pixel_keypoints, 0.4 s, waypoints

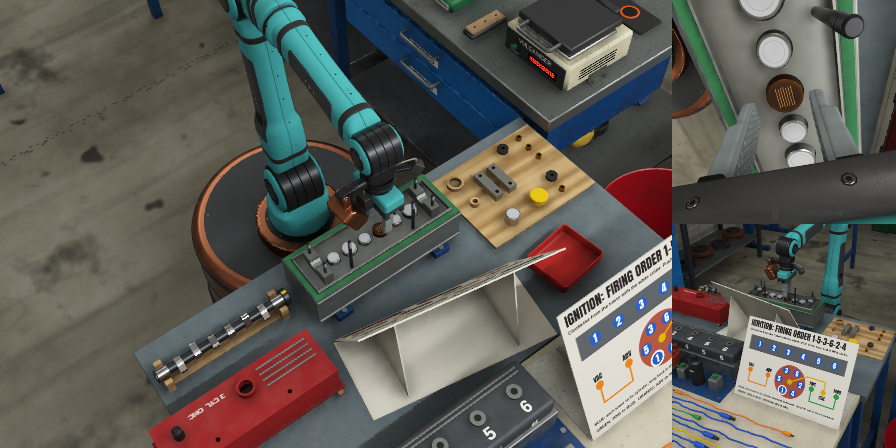R 91 -10 1739, 7 58 81, 58 64 -50, 42. Camera 1553, -7 -58 -81

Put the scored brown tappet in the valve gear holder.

R542451513
